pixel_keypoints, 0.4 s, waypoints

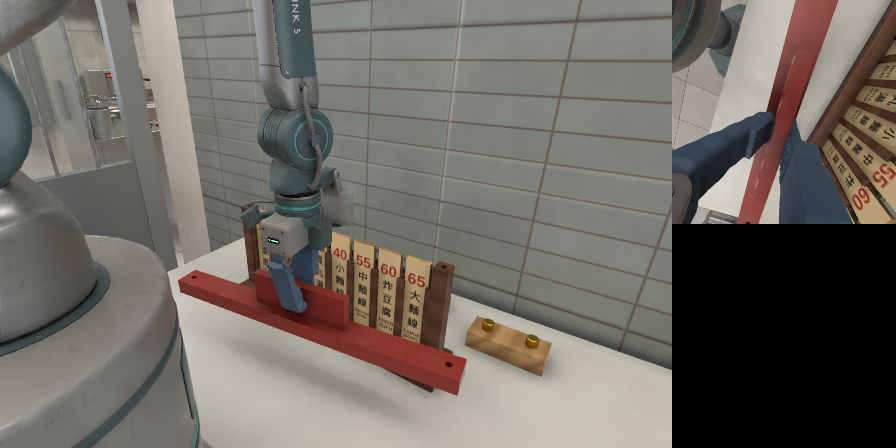R -51 114 596, 1 91 40, 48 -36 80, 13. Base. Camera 534, 0 -92 -40

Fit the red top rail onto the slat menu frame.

R471375505472494514476487498 B500500500
